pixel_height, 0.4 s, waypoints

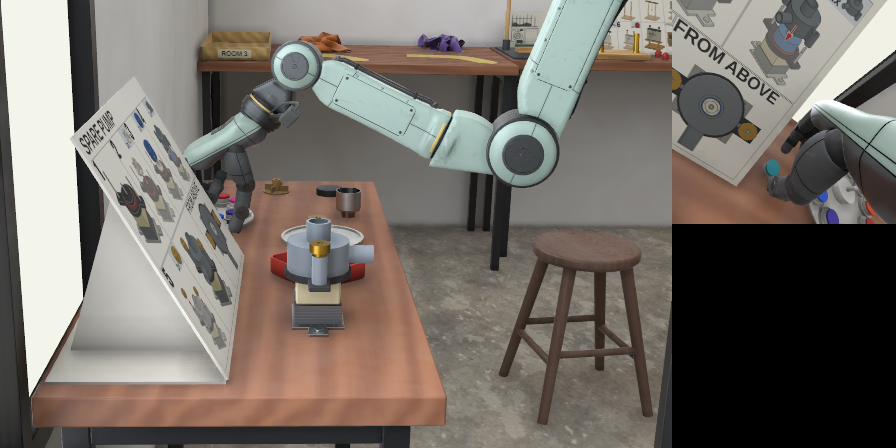R -172 420 1431, 0 100 0, -100 0 -4, 25, tips 19 26 149, 19 87 150, 8 52 89, -13 48 80. Base. Camera 466, 1 28 96, 100 -2 0

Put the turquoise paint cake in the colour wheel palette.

R213225040499500501499t500502500i500498500m500499500r500500500 B500500500
